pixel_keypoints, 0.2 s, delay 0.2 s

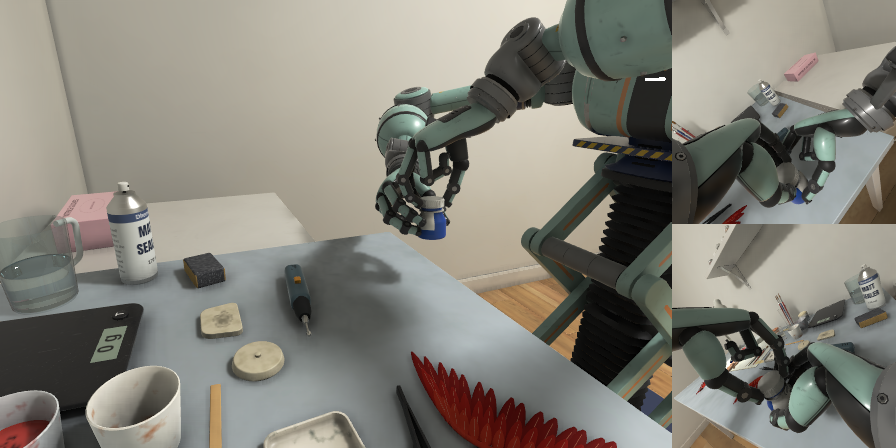R 138 -5 568, 46 65 -60, -86 17 -48, 34, tips 14 21 124, 23 70 125, 6 71 125, -10 43 56. L 138 -39 558, -2 93 36, 100 0 5, 27, tips 12 -24 124, 23 -65 125, 6 -66 125, -10 -43 55. Camera 283, 1 -94 -34

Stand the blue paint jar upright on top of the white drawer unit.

R541423503594487503576494514t504528492i499486497m500486496r500500500 L602332500602459498581457505t503470491i499515496m500513495r500500500
